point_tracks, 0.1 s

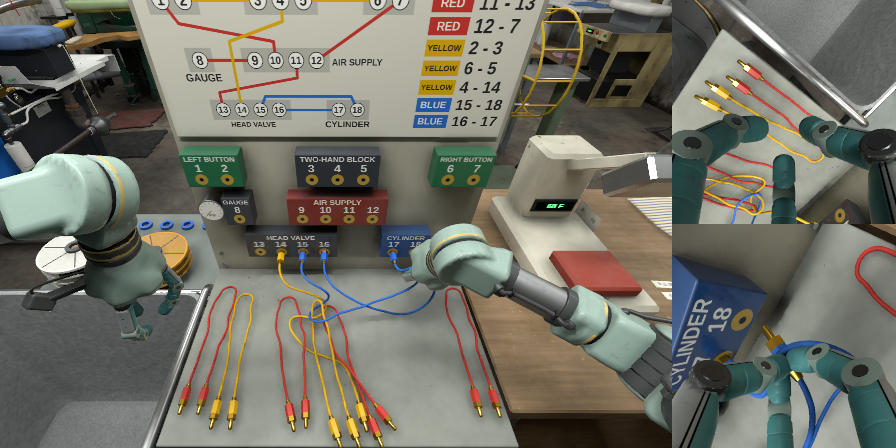R 184 97 714, 0 22 98, -1 98 -22, 1, tips 0 -3 142, 10 5 145, -12 2 146. L -288 139 503, -12 72 68, -93 -32 17, 27, tips 0 21 147, 19 -11 147, -19 -11 147. Base. Head 0 40. Camera 1531, 0 -76 -65
0: (436.4, 262.4, 0.596)
1: (419.7, 262.9, 0.716)
2: (420.2, 272.8, 0.711)
3: (0.000, -0.003, 0.142)
4: (0.010, 0.005, 0.145)
5: (-0.012, 0.002, 0.146)
10: (122.1, 264.0, 0.421)
11: (134.5, 308.0, 0.507)
12: (160.1, 319.5, 0.499)
13: (0.000, 0.021, 0.147)
14: (0.019, -0.011, 0.147)
15: (-0.019, -0.011, 0.147)
base: (0.000, 0.000, 0.000)
head: (0.002, 0.703)

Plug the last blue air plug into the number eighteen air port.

0: (442.6, 261.0, 0.601)
1: (418.2, 261.4, 0.720)
2: (419.9, 270.5, 0.716)
3: (0.000, 0.003, 0.138)
4: (-0.008, -0.004, 0.133)
5: (0.009, -0.004, 0.133)
10: (122.0, 263.8, 0.422)
11: (134.5, 307.9, 0.508)
12: (160.0, 319.3, 0.500)
13: (0.000, 0.022, 0.147)
14: (0.020, -0.011, 0.147)
